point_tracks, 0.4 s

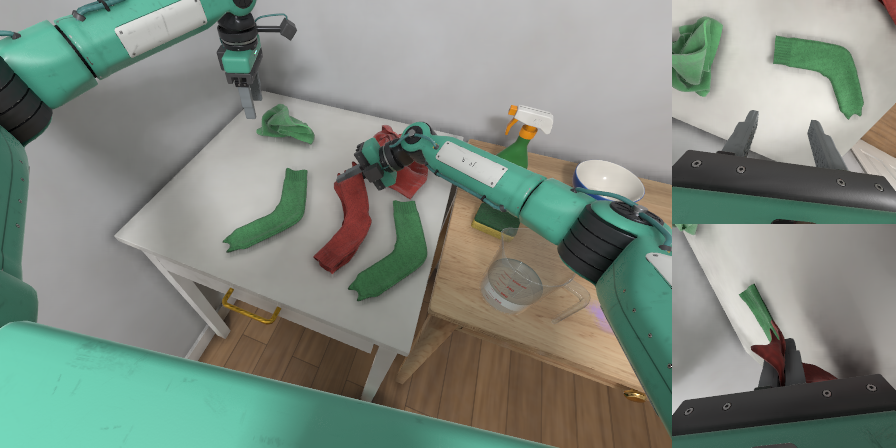R 18 -109 788, -79 30 53, 57 68 46, 4. L -177 -260 681, -1 61 79, -4 79 -61, 59. Base. Head 12 52. Camera 1373, 0 -61 -79
0: (384.2, 159.3, 0.724)
1: (339.4, 175.5, 0.782)
2: (344.9, 182.7, 0.793)
10: (240.0, 43.6, 0.586)
11: (248.9, 113.2, 0.657)
12: (256.3, 92.6, 0.706)
base: (0.000, 0.000, 0.000)
head: (0.210, 0.909)

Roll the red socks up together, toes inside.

0: (382.6, 157.2, 0.736)
1: (338.8, 173.9, 0.794)
2: (344.5, 181.0, 0.806)
10: (240.1, 43.5, 0.586)
11: (249.0, 113.2, 0.657)
12: (256.4, 92.6, 0.705)
